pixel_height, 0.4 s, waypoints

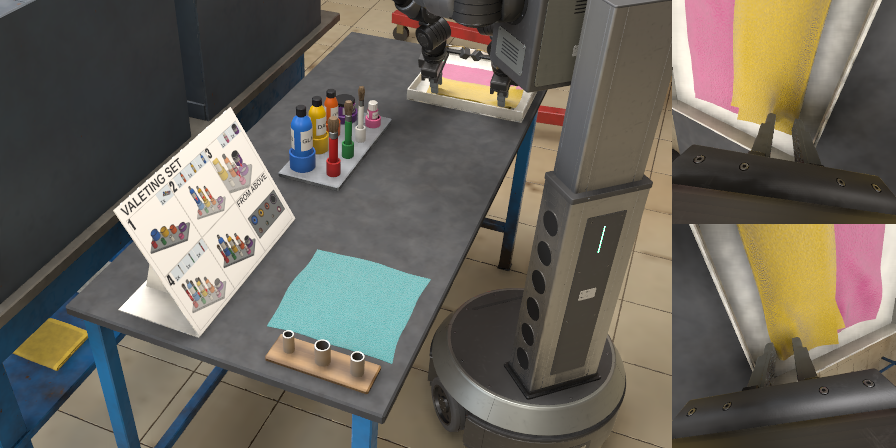R 474 1069 1999, 15 93 34, 37 -38 85, 24. L 294 1069 2079, 15 92 35, -37 38 -85, 24. Base. Camera 1110, 0 60 80, 100 0 0

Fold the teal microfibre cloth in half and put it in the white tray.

R506074112477499510500 L438062112477499510500
